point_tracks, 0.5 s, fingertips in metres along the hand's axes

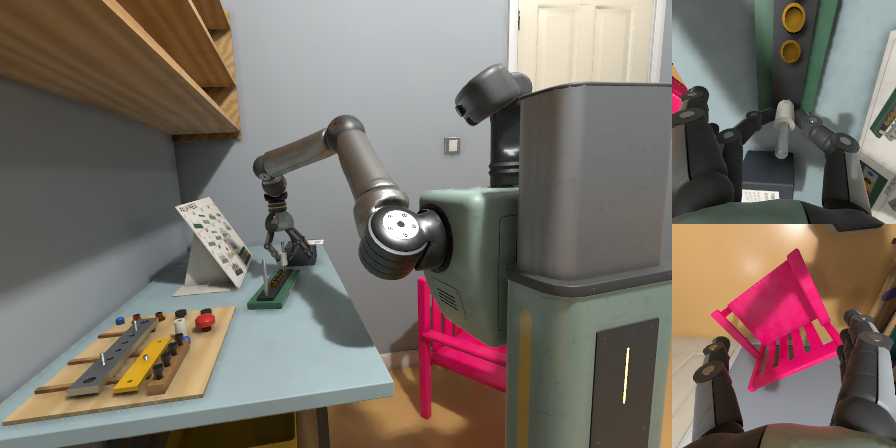R 637 -17 1200, 6 99 15, -96 9 -26, 126, tips 0 -75 145, 23 74 147, 0 74 147, -23 74 147. L -169 104 1094, 11 99 13, -99 10 8, 17, tips 0 19 145, 23 -87 141, 0 -15 147, -23 -86 140. Base. Camera 338, -6 -99 -15
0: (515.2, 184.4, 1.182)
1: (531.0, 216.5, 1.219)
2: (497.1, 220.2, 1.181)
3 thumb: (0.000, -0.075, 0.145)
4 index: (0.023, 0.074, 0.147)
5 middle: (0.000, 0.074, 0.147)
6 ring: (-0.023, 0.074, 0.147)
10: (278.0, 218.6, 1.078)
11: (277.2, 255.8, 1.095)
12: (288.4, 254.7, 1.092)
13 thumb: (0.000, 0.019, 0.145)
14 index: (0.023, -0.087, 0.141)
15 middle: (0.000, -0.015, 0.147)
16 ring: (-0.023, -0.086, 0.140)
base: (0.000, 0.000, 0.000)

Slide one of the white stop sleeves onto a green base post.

0: (515.3, 184.3, 1.181)
1: (531.1, 216.4, 1.218)
2: (497.2, 220.1, 1.181)
10: (278.6, 224.6, 1.082)
11: (279.8, 261.4, 1.097)
12: (286.5, 260.8, 1.095)
13 thumb: (0.000, 0.016, 0.144)
14 index: (0.023, -0.088, 0.140)
15 middle: (0.000, -0.009, 0.145)
